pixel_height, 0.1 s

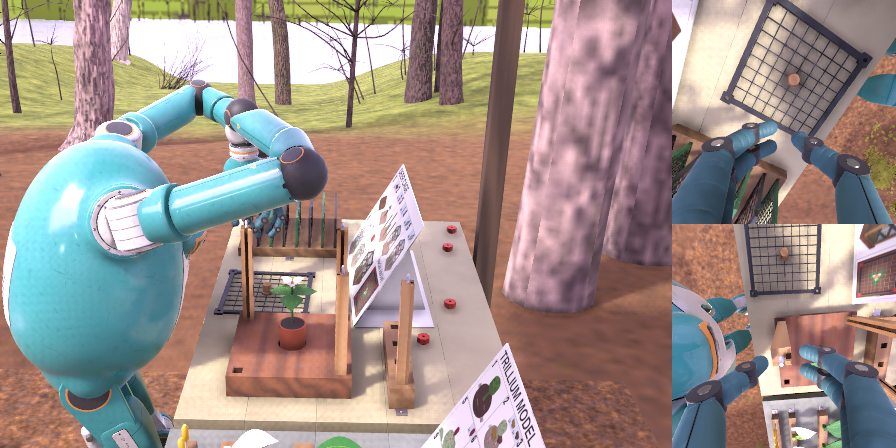R -179 680 1556, 2 100 1, 100 -1 -3, 34, tips 0 -26 146, 12 25 147, -12 25 147. L -169 829 1827, 0 100 -2, -91 -1 -42, 15, tips 0 17 146, 12 -15 147, -12 -15 147. Base. Camera 974, 1 40 92, 100 -2 0

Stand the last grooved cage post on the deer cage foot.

R256202341500528500504t500498500i500502500m500503500 L263230145500500500501t500500500i500499500m500499500
